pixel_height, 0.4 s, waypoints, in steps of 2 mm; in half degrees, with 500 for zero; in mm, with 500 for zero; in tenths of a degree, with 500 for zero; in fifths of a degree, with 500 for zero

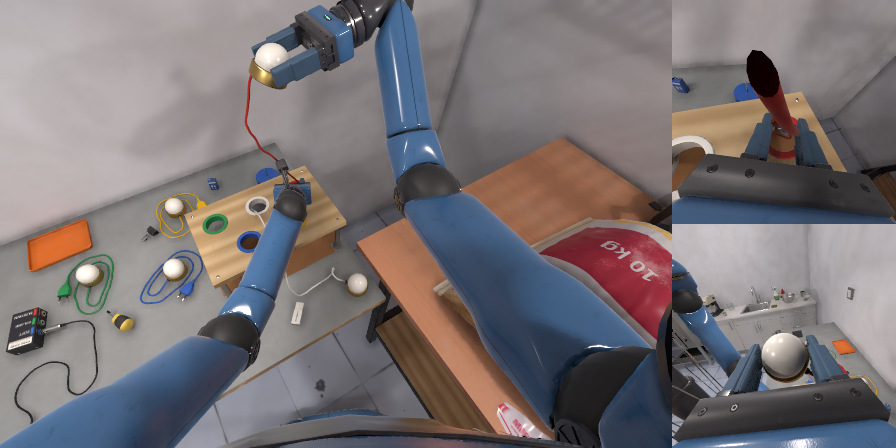R -100 275 492, -85 18 -50, -51 0 86, 61. L -119 718 645, -7 53 85, 100 -1 8, 33. Base. Head -8 55. Camera 1733, 0 82 57, 100 0 0

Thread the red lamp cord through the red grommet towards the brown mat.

R270063729500500500490 L292194513502500500517 B500500500 E500500
